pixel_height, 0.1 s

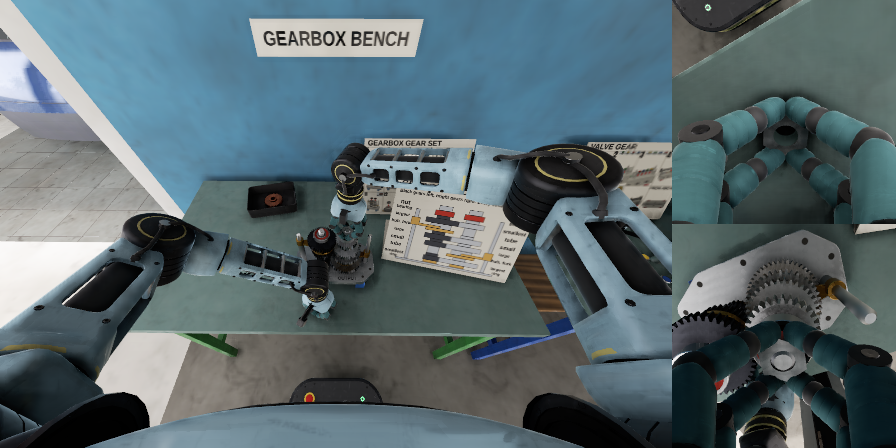R 32 500 371, 0 100 0, 94 0 -35, 1, tips 19 -9 129, 19 8 131, -19 8 130, -19 -7 131. L -49 714 228, 0 100 0, -88 0 48, 0, tips 19 8 129, 19 -6 131, -19 -7 129, -19 8 131. Base. Head 0 52. Camera 729, 0 78 62, 100 0 0

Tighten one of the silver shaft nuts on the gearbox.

R346230230500576500499t499511495i500479488m500481490r500523487 L319307014t498491496i506515492m505520488r506479488 B500500500
